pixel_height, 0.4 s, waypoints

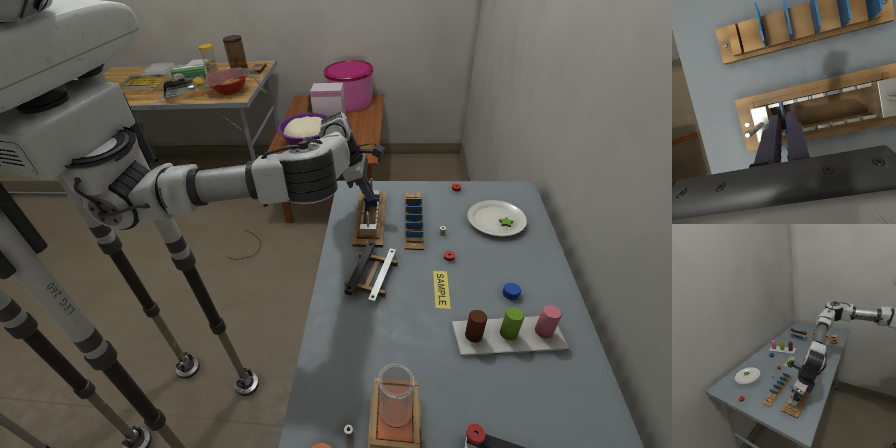R 37 685 917, 35 94 -5, -13 -1 -99, 8. Base. Camera 736, -6 65 76, 100 9 0

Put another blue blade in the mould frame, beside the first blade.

R379175114500500500508 B500500500
